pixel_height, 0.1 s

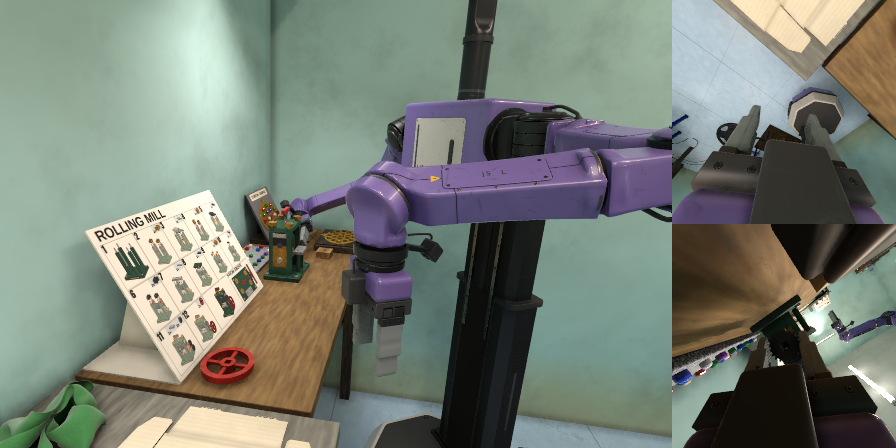R -117 396 1234, 0 35 -94, 90 -41 -15, 42. L 64 297 466, 1 100 0, -32 1 95, 65. Base. Camera 452, 1 25 97, 100 -4 0

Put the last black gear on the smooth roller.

R295242059500500499488 L373348155 B500500500
